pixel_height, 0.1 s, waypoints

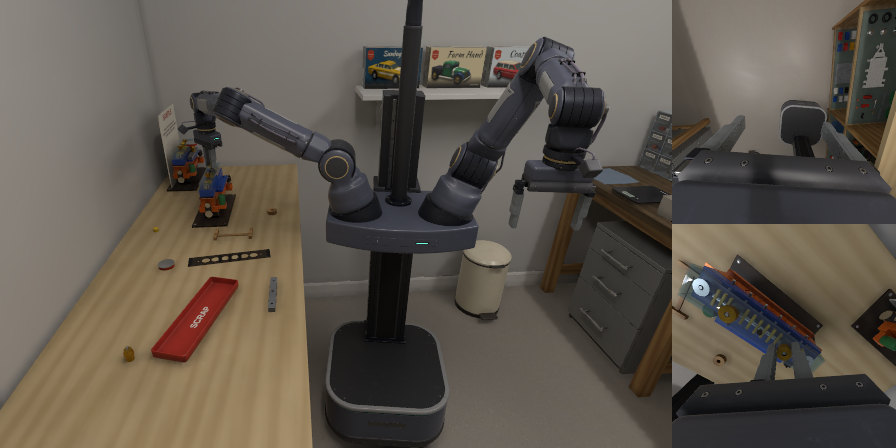R -461 523 1458, -1 100 0, -75 -1 66, 21. L 416 375 722, 0 100 0, -100 0 7, 110. Base. Camera 697, 0 47 88, 100 -1 0

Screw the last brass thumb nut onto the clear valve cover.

R211163173500581499494 L544221321500500500500 B500500500
